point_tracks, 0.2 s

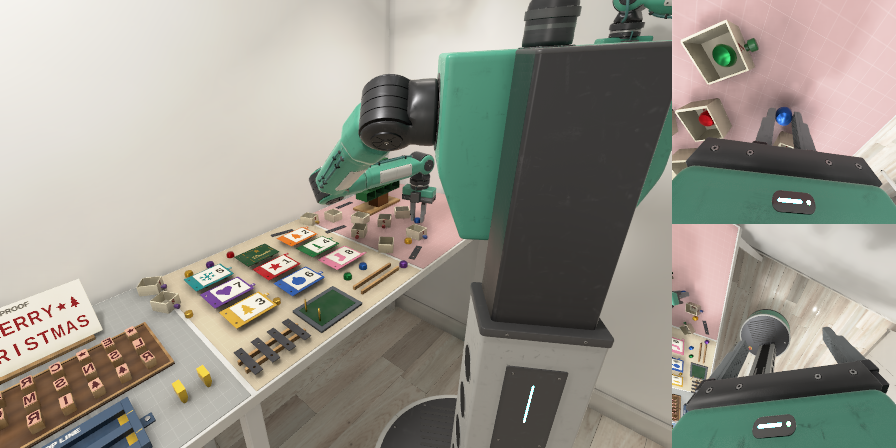R 725 -358 937, 5 90 43, 98 4 -20, 110. L 302 -23 1311, 5 90 43, 85 19 -49, 25. Base. Camera 1366, -6 -90 -43
0: (622.6, 36.6, 0.886)
1: (581.7, 88.7, 0.950)
2: (637.6, 86.7, 0.924)
10: (418.4, 186.2, 1.259)
11: (422.5, 218.0, 1.300)
12: (410.9, 215.8, 1.321)
base: (0.000, 0.000, 0.000)

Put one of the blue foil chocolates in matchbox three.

0: (622.6, 36.6, 0.886)
1: (581.8, 88.7, 0.950)
2: (637.6, 86.7, 0.924)
10: (418.7, 178.7, 1.236)
11: (422.5, 211.3, 1.277)
12: (411.3, 209.2, 1.298)
